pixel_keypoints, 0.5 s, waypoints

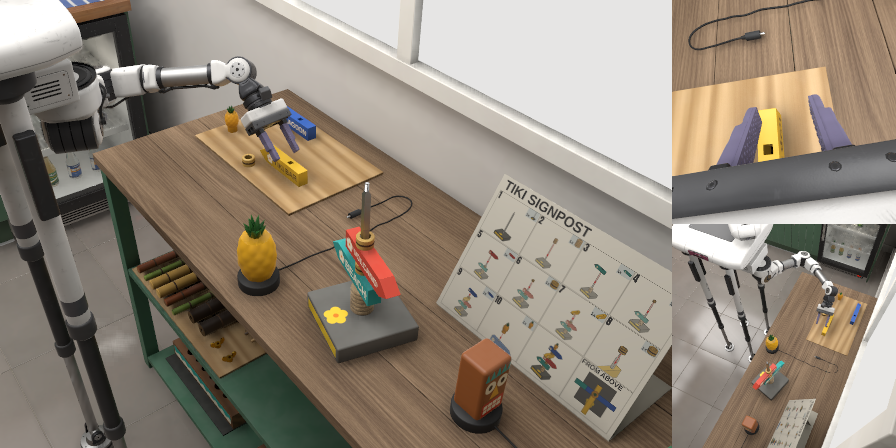R -125 -177 1744, 48 88 0, -74 41 -53, 50. Base. Camera 1035, 1 -79 -61

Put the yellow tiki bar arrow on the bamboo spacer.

R422317547453373544430386547 B500500500
